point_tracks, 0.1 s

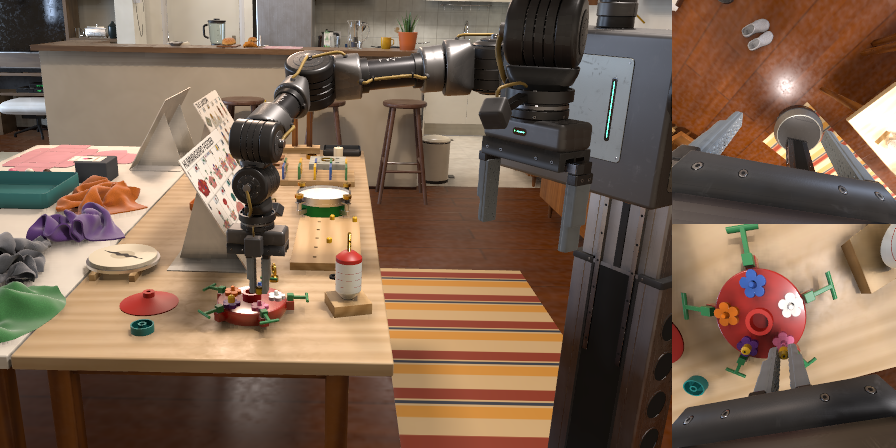R -149 121 1306, -1 95 31, 99 4 -11, 13. L 212 0 753, -2 95 31, -52 -27 81, 110. Base. Camera 597, 2 -95 -31
0: (256.6, 226.7, 1.269)
1: (250.0, 284.7, 1.308)
2: (266.7, 285.7, 1.305)
10: (536.1, 116.1, 0.716)
11: (483.7, 208.6, 0.805)
12: (571.4, 240.2, 0.701)
base: (0.000, 0.000, 0.000)

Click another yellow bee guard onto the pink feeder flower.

0: (256.5, 231.5, 1.270)
1: (253.0, 289.6, 1.309)
2: (263.1, 290.2, 1.307)
10: (536.0, 115.3, 0.717)
11: (483.7, 207.7, 0.806)
12: (571.3, 239.2, 0.701)
